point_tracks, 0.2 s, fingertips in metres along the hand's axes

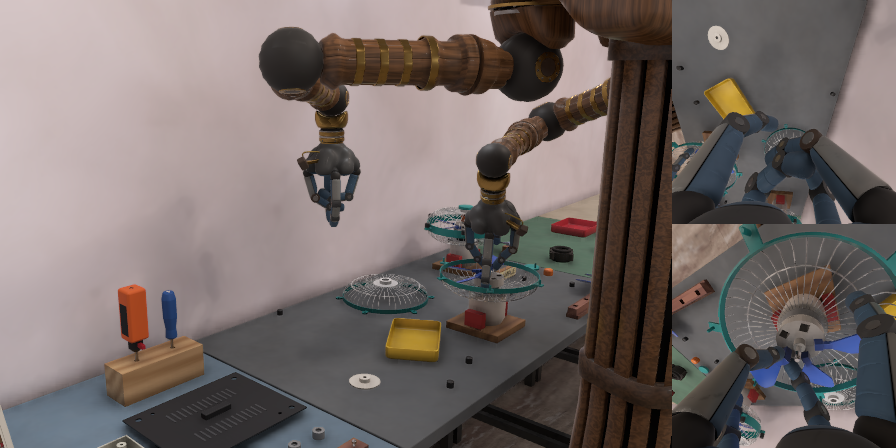R 395 98 1652, 9 88 48, -94 -8 32, 6, tips 0 -12 179, 116 0 176, -1 14 179, -116 0 177. L -9 -17 1565, 1 97 24, -99 4 -14, 0, tips 0 -20 147, 25 0 179, 0 23 110, -25 0 179. Base. Camera 653, 0 -97 -24
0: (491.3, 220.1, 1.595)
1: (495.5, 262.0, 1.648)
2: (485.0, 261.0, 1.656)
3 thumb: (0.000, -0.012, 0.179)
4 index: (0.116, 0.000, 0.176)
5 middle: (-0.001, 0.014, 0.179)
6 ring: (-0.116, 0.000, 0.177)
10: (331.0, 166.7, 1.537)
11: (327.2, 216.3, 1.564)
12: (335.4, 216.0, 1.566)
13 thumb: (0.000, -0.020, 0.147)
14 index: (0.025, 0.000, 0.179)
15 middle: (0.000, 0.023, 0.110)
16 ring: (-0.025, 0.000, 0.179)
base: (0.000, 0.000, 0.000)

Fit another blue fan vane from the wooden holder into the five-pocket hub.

0: (491.2, 221.2, 1.596)
1: (494.0, 262.9, 1.649)
2: (486.0, 262.2, 1.656)
3 thumb: (0.000, -0.001, 0.173)
4 index: (0.116, 0.000, 0.177)
5 middle: (-0.001, -0.001, 0.170)
10: (331.1, 166.7, 1.537)
11: (327.3, 216.2, 1.564)
12: (335.5, 215.9, 1.567)
13 thumb: (0.000, -0.031, 0.132)
14 index: (0.026, -0.001, 0.179)
15 middle: (0.000, 0.026, 0.113)
